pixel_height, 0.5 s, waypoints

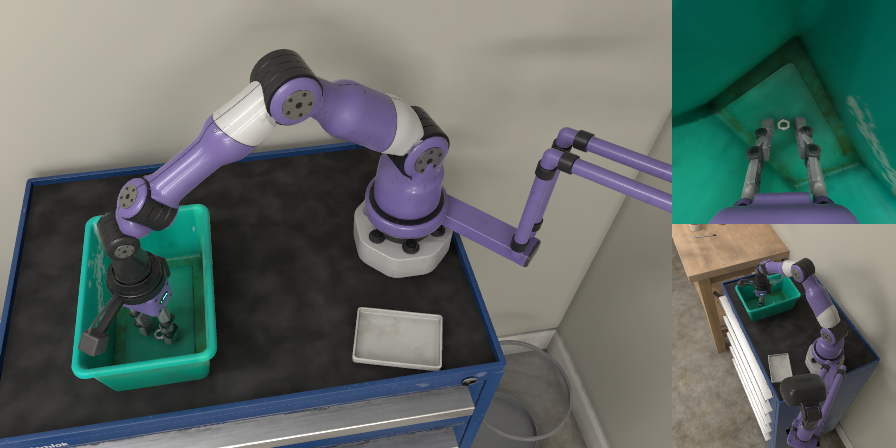R -242 780 451, 0 100 0, -93 0 36, 25. Camera 801, 0 77 63, 100 0 0

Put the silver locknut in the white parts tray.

R157329019500500500490
